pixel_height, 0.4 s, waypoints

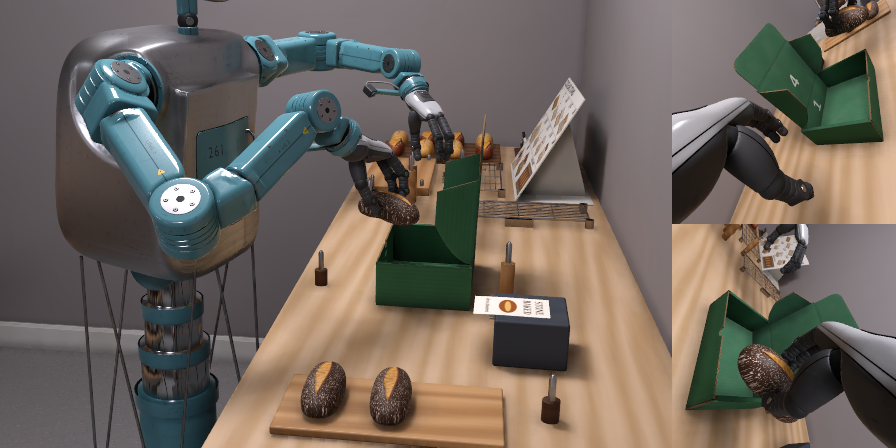R 87 404 1512, 33 94 -4, 66 -20 73, 37, tips 15 20 124, 21 72 125, 4 72 125. L 196 395 1862, 9 98 -15, -49 18 86, 70, tips 15 -4 124, 21 -89 125, 4 -89 125. Base. Camera 593, 0 28 96, 100 0 0

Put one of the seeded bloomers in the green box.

R391194173501470499496t500502500i500499499m500499500 L429154197500500500501t500500500i500500500m500500500
